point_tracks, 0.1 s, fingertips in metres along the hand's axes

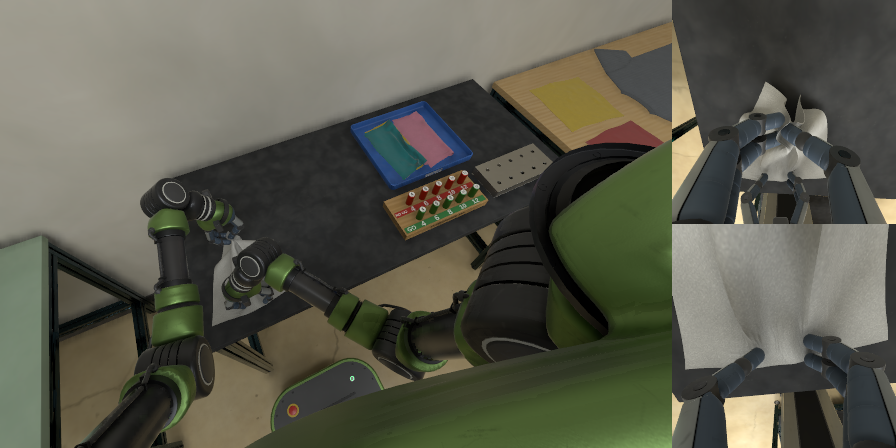R -227 212 854, 1 50 87, 91 -36 20, 42, tips 0 -30 144, 12 29 146, -12 30 146. L -299 37 869, 0 50 86, 91 -35 21, 0, tips 0 5 142, 12 -8 144, -12 -7 144. Base. Camera 861, 0 -50 -86
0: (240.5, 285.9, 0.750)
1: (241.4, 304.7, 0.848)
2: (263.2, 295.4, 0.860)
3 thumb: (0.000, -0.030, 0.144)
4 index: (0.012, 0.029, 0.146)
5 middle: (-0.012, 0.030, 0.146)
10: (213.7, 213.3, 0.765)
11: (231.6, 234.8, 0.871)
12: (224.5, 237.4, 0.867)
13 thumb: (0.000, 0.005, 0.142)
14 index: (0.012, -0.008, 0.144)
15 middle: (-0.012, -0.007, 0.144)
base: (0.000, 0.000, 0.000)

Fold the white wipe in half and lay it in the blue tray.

0: (240.7, 286.0, 0.751)
1: (247.5, 302.4, 0.852)
2: (258.2, 297.8, 0.858)
3 thumb: (0.000, -0.011, 0.139)
4 index: (0.012, 0.015, 0.143)
5 middle: (-0.012, 0.015, 0.143)
10: (213.8, 213.3, 0.765)
11: (231.6, 234.8, 0.871)
12: (224.6, 237.4, 0.867)
13 thumb: (0.000, -0.015, 0.130)
14 index: (0.012, 0.009, 0.136)
15 middle: (-0.012, 0.010, 0.135)
